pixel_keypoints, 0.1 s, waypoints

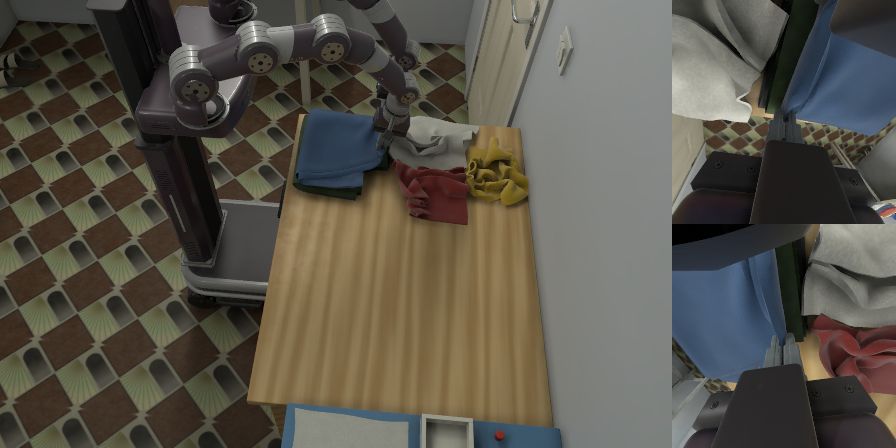R 132 -227 1680, -21 54 81, 97 20 12, 6. L 148 -338 1758, -20 54 82, -98 -11 -17, 5. Base. Camera 2140, -1 -57 -83

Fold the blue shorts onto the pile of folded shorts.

R555340501542381501548383501 L558289501546332501551333500 B500499500
